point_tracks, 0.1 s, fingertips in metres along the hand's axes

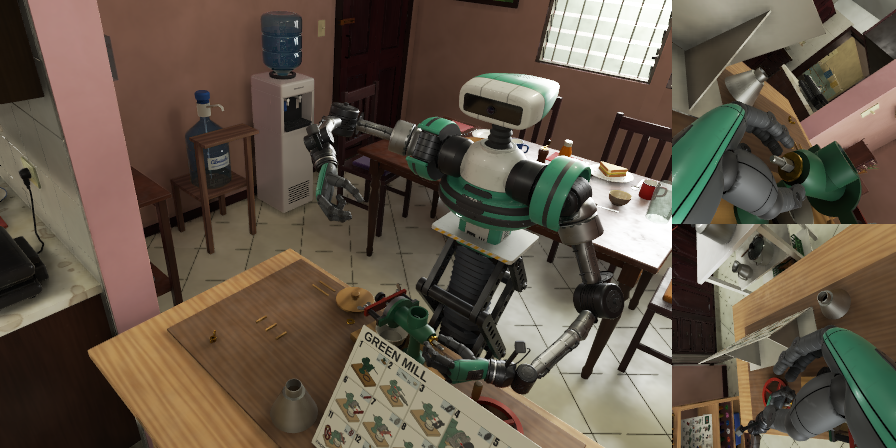R 39 -43 1159, 77 52 -36, -60 78 -16, 33, tips 15 23 125, 24 71 125, 6 71 125, -10 40 66, -21 39 59. L 253 304 1221, -61 -46 65, 79 -30 53, 39, tips 15 -19 125, 24 -74 126, 6 -74 125, -10 -41 65, -21 -40 59. Base. Camera 1026, 4 -85 -52
0: (313.6, 181.0, 1.203)
1: (357.7, 196.8, 1.163)
2: (344.6, 213.9, 1.155)
3 thumb: (0.015, 0.023, 0.125)
4 index: (0.024, 0.071, 0.125)
5 middle: (0.006, 0.071, 0.125)
6 ring: (-0.010, 0.040, 0.066)
7 little: (-0.021, 0.039, 0.059)
10: (471.7, 373.6, 1.143)
11: (442.2, 337.5, 1.237)
12: (426.3, 347.5, 1.205)
13 thumb: (0.015, -0.019, 0.125)
14 index: (0.024, -0.074, 0.126)
15 middle: (0.006, -0.074, 0.125)
16 ring: (-0.010, -0.041, 0.065)
17 little: (-0.021, -0.040, 0.059)
base: (0.000, 0.000, 0.000)

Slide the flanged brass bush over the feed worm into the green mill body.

0: (313.6, 181.0, 1.203)
1: (357.7, 196.9, 1.163)
2: (344.6, 213.8, 1.155)
4 index: (0.024, 0.070, 0.125)
6 ring: (-0.010, 0.041, 0.065)
10: (472.2, 374.0, 1.142)
11: (442.7, 337.9, 1.236)
12: (426.7, 347.9, 1.204)
16 ring: (-0.010, -0.041, 0.066)
17 little: (-0.021, -0.039, 0.059)
